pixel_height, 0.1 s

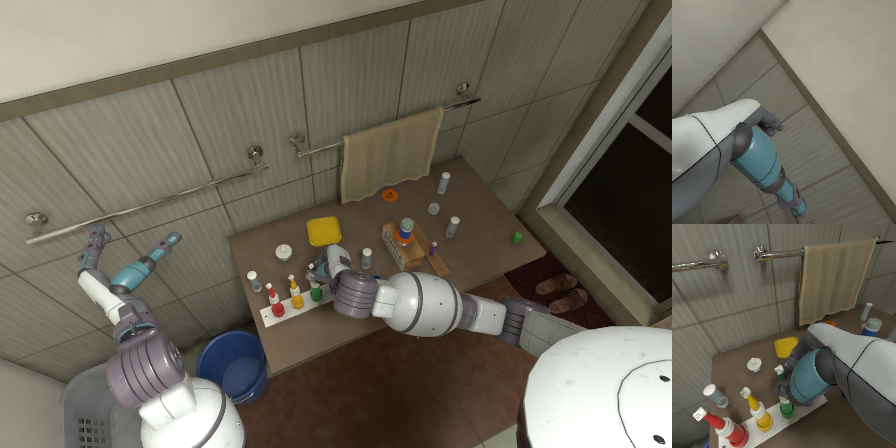R -75 933 496, -54 83 14, 30 3 95, 0, tips 22 45 153, 24 70 154, 9 56 78. L -378 581 381, 11 10 99, 99 -3 -11, 119, tips 21 13 152, 30 -130 154, 6 -130 154. Base. Camera 1106, -2 82 57, 100 2 0

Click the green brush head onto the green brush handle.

R314273161500500500501t504522492i504479491m500500500 L134237525
